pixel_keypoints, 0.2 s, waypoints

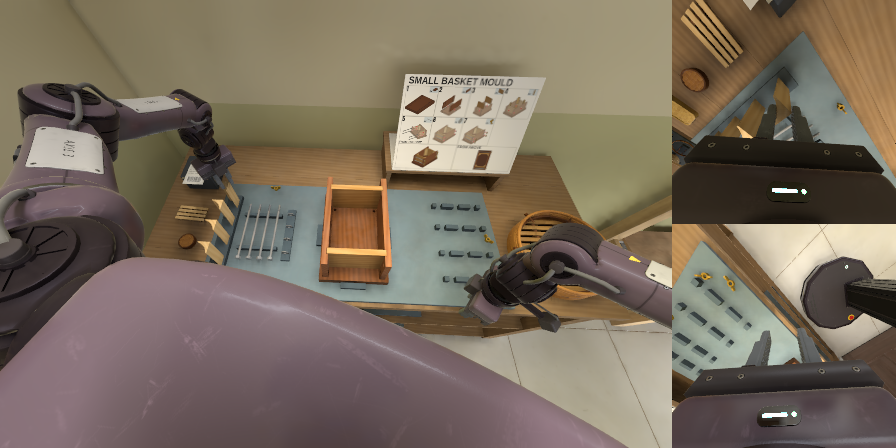R 317 192 601, 1 50 87, -64 67 -38, 38. L -370 -139 849, 0 50 87, 74 -58 33, 21. Base. Head 25 60. Camera 823, 0 -49 -87

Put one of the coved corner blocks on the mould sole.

R659599500 L374395490391432488386437496 E499500
